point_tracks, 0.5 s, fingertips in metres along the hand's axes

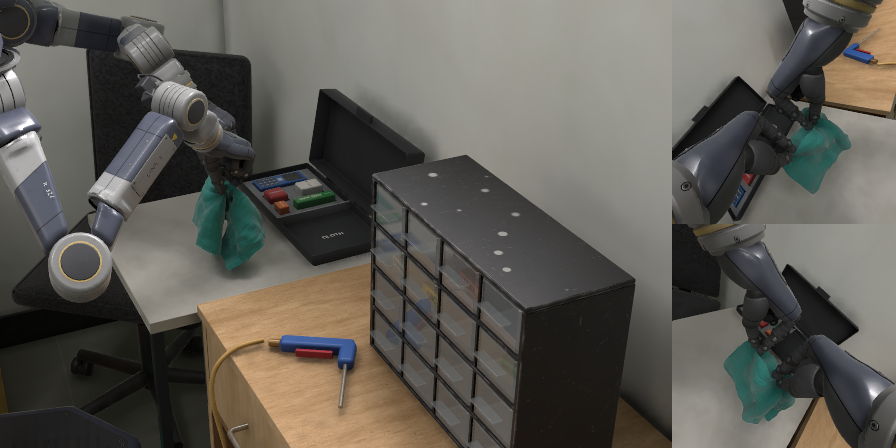R -199 -67 1929, -8 82 57, 66 -39 65, 0, tips 13 42 125, 25 50 125, 6 63 124, -10 43 56, -22 42 51. L -222 -100 1988, 0 94 35, -98 -7 18, 0, tips 14 -44 124, 26 -51 126, 6 -58 124, -10 -42 59, -22 -41 53. Base. Camera 996, 0 -88 -48
0: (222.9, 125.3, 1.860)
1: (217.3, 186.7, 1.923)
2: (225.5, 182.5, 1.936)
3 thumb: (0.013, 0.042, 0.125)
4 index: (0.025, 0.050, 0.125)
5 middle: (0.006, 0.063, 0.124)
6 ring: (-0.010, 0.043, 0.056)
7 little: (-0.022, 0.042, 0.051)
10: (209.3, 103.2, 1.946)
11: (206.7, 167.6, 1.990)
12: (217.4, 168.2, 1.986)
13 thumb: (0.014, -0.044, 0.124)
14 index: (0.026, -0.051, 0.126)
15 middle: (0.006, -0.058, 0.124)
16 ring: (-0.010, -0.042, 0.059)
17 little: (-0.022, -0.041, 0.053)
base: (0.000, 0.000, 0.000)

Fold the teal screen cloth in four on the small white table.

0: (278.5, 120.6, 1.878)
1: (276.6, 181.0, 1.944)
2: (283.6, 175.8, 1.957)
3 thumb: (0.016, 0.054, 0.121)
4 index: (0.022, 0.042, 0.123)
5 middle: (0.006, 0.062, 0.123)
6 ring: (-0.010, 0.043, 0.055)
7 little: (-0.021, 0.042, 0.051)
10: (257.6, 99.6, 1.963)
11: (260.5, 163.1, 2.010)
12: (271.3, 162.5, 2.007)
13 thumb: (0.015, -0.052, 0.121)
14 index: (0.023, -0.044, 0.124)
15 middle: (0.006, -0.056, 0.124)
16 ring: (-0.011, -0.043, 0.056)
17 little: (-0.022, -0.042, 0.052)
